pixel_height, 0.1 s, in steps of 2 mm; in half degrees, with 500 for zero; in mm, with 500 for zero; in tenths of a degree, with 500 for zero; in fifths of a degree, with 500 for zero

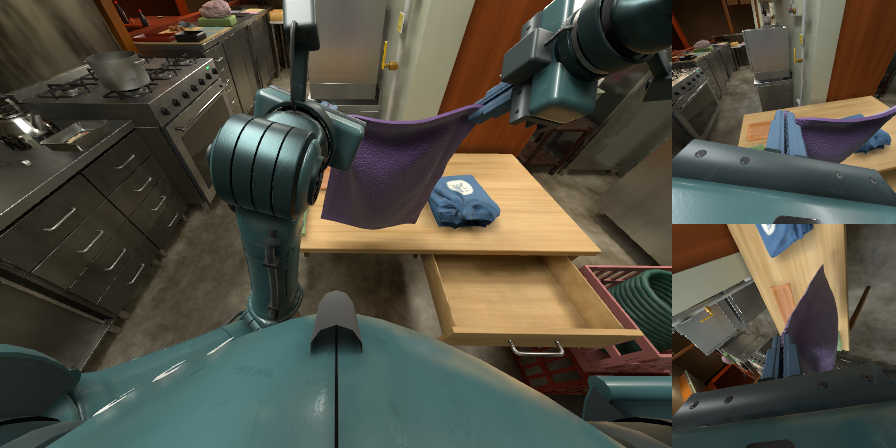R 211 138 338, -15 74 66, -14 64 -75, 3. L -12 137 334, 16 21 96, 93 28 -22, 3. Base. Head 0 49. Camera 1349, 0 75 66, 100 0 0

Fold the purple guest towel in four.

R480111606500500500499 L326111606500500500497 E500500
